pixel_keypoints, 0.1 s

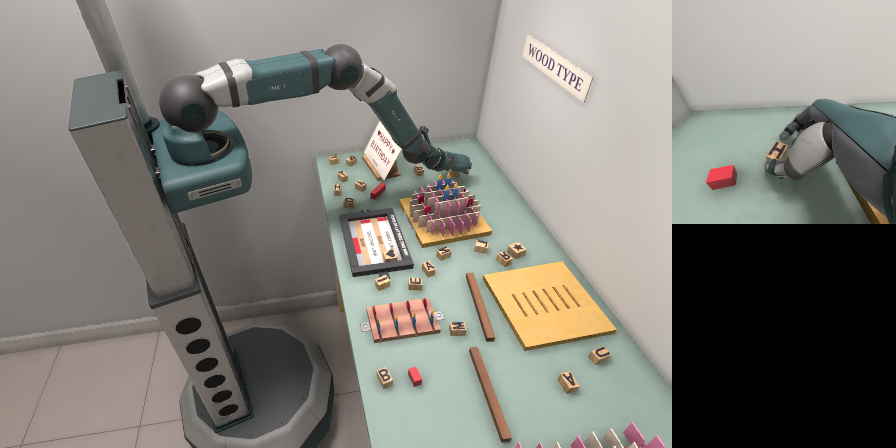R 388 -178 1377, 25 15 96, 96 12 -27, 24, tips 15 20 124, 15 74 126, 6 44 74. Base. Camera 824, -5 -75 -66

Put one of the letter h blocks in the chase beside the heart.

R619403503612417501623419503t500506499i500493499m500500500 B500500500
